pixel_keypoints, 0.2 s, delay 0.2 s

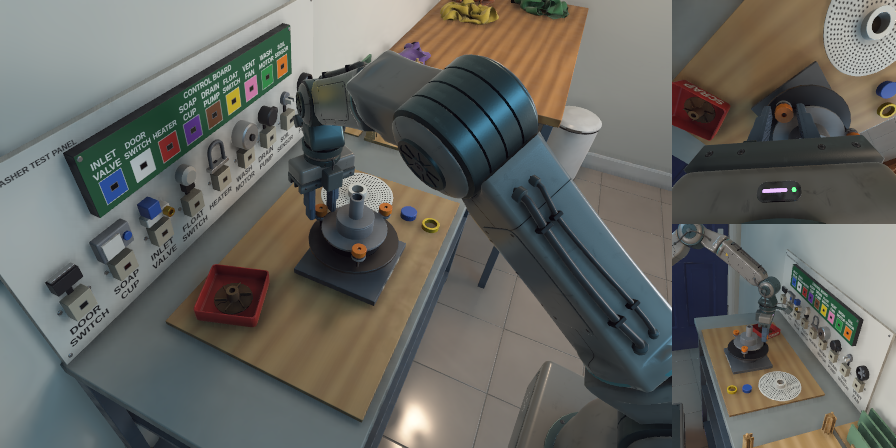R -29 -30 852, -4 72 69, 84 -35 41, 35. Base. Camera 1527, 4 -72 -69

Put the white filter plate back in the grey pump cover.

R486381485473470483498452489 B500500500
